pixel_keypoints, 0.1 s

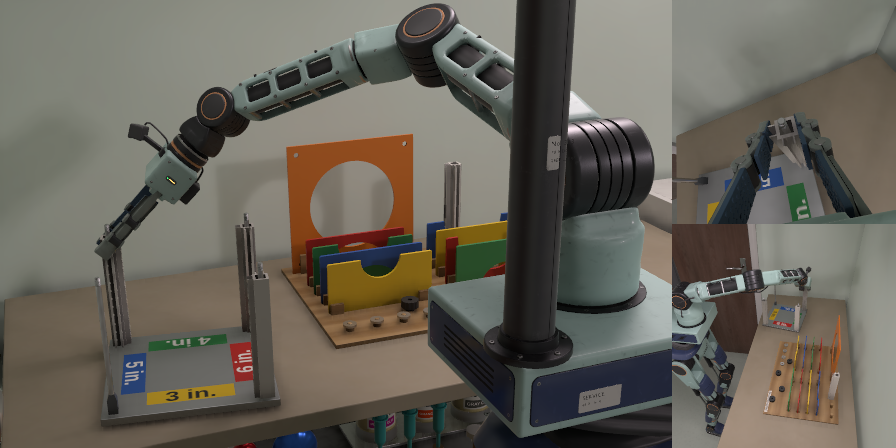R -365 29 1440, -67 73 13, -17 -32 93, 29. Base. Camera 696, -2 -94 -33

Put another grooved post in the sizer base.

R322443500274535496275515504 B500500500
